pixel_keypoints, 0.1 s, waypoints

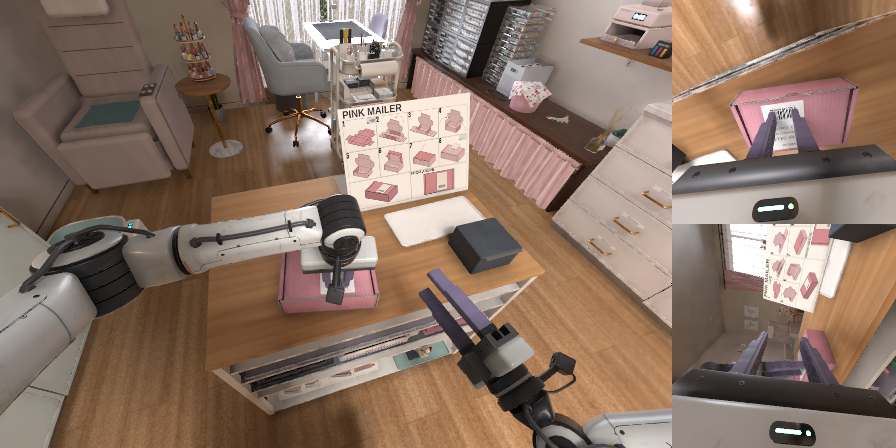R 181 118 506, -44 -65 62, 1 68 73, 60. L 2 125 595, -1 50 87, -100 5 -5, 30. Base. Head -3 48. Camera 1302, 0 -67 -74

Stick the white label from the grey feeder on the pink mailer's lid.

R642679499599573501589607500 L501553506489584505511582505 B500500500 E503500
